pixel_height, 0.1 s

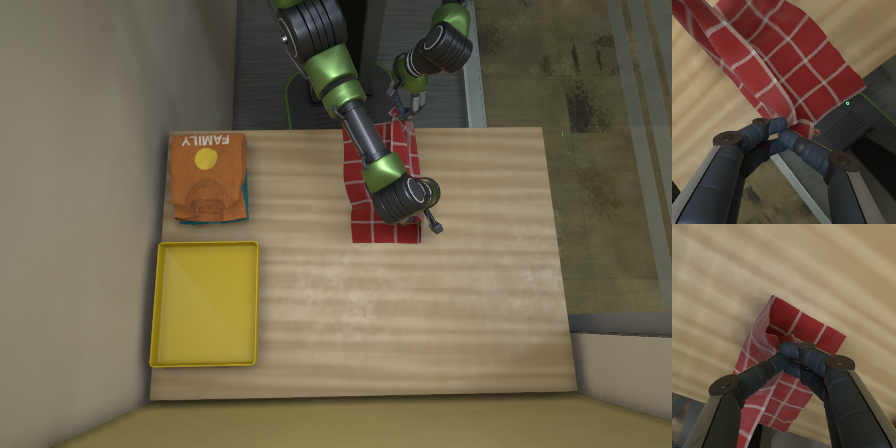R 183 967 249, 0 100 -2, -84 -1 -55, 0, tips 0 -3 141, 12 4 145, -12 5 145. L 176 960 505, 1 96 -28, -72 20 67, 0, tips 0 3 141, 12 -5 145, -12 -2 143. Base. Camera 1093, 1 97 22, 100 -1 0

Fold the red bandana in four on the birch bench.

R401213112501500500500t500513493i500487493m500486493 L395113120503500501500t500489494i500514493m500510495 B500500500
